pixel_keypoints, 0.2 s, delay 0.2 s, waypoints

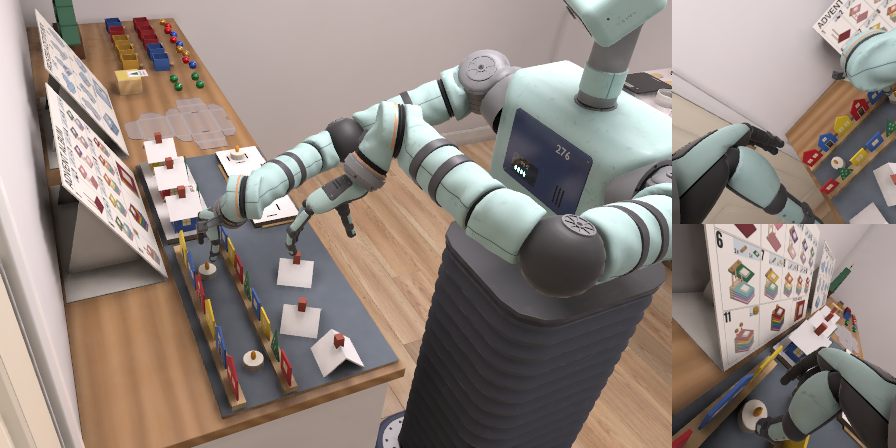R -257 47 1186, -22 83 52, -53 -54 65, 30, tips 13 10 105, 13 68 105, 5 36 62. L -22 22 908, -8 79 60, 91 -20 37, 81, tips 13 10 103, 18 -89 104, 3 -90 105. Base. Camera 849, 8 -79 -60

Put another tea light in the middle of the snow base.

R378468504376555502365531506t500500500i500500500m500500499 L490420501514509501454529501 B501500500
